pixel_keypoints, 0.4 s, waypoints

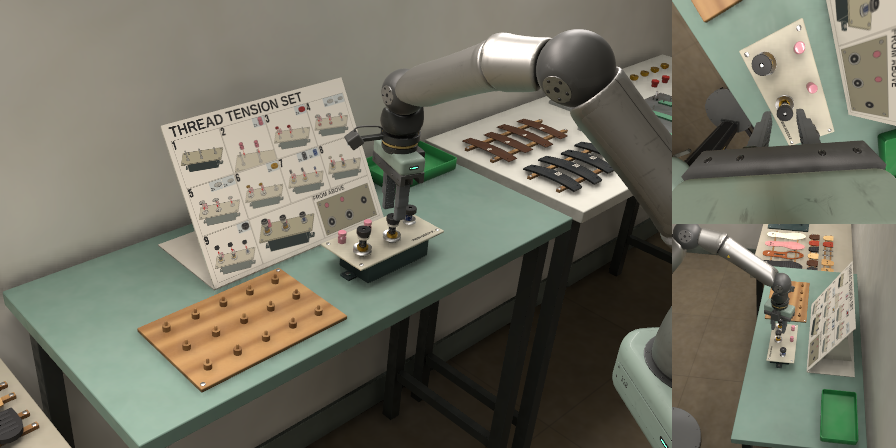R 106 -30 1475, -4 87 50, -40 -47 79, 35. Base. Camera 1685, 4 -86 -50

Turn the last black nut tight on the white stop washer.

R567367466581469468550444474 B500500500
